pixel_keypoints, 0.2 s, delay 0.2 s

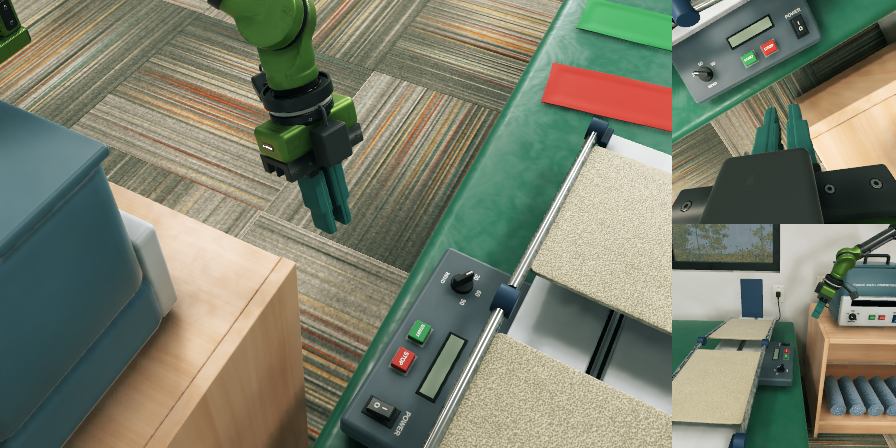R -5 -9 718, 22 82 53, -75 49 -45, 10. Camera 779, 0 -63 -77

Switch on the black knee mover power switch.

R490457530531600494516613503
